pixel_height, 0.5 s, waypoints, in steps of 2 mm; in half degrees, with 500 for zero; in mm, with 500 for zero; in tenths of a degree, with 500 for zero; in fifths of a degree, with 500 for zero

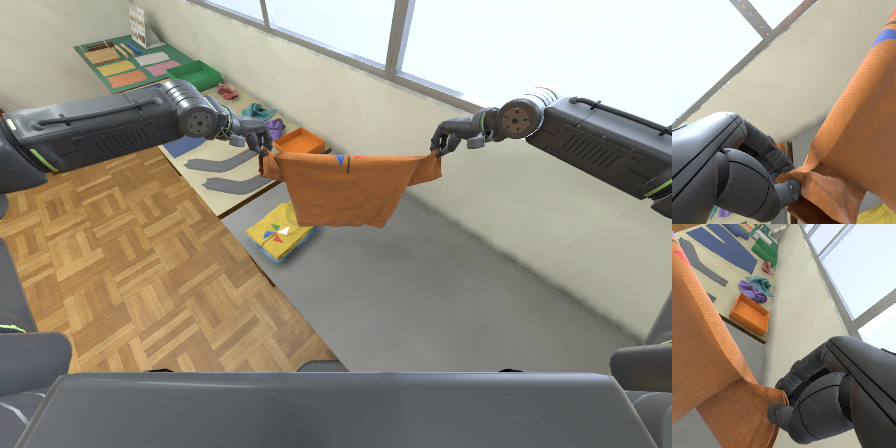R 258 361 476, -7 99 12, -45 -14 88, 0, tips 13 37 102, 18 47 105, 3 46 105, -11 42 102, -24 43 91. L -183 360 480, 7 99 12, -48 14 -87, 0, tips 13 -37 102, 17 -50 106, 4 -48 104, -11 -43 102, -23 -46 92. Base. Head 0 54. Camera 1587, 0 82 58, 100 0 0

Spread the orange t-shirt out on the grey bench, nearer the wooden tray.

R436152613500500500500t501512495i499492497m500497499r500501500l500500500 L263151614500500500500t501490496i500511496m500504498r500500500l500500500 B500500500
